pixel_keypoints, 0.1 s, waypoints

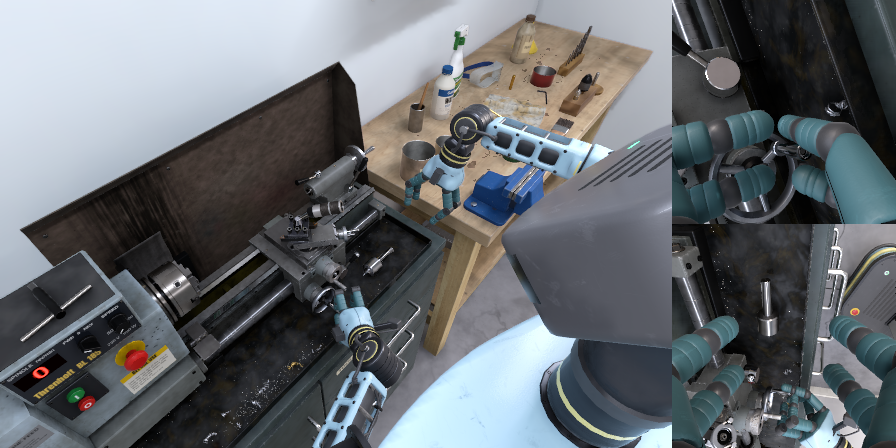R 206 -39 936, -26 70 66, 73 60 -34, 56, tips 19 -36 131, 19 36 131, -19 36 131, -19 -36 131. L 16 186 918, -26 -26 93, 6 96 28, 1, tips 1 4 134, 19 -13 106, -19 -13 105, -19 13 106. Camera 857, -3 -68 -73

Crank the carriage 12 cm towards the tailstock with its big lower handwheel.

R611411499574458501603489498t500500500i500500500m500500500r500499500 L517672494501634494502626496t500497499i500500500m500500500r500499499
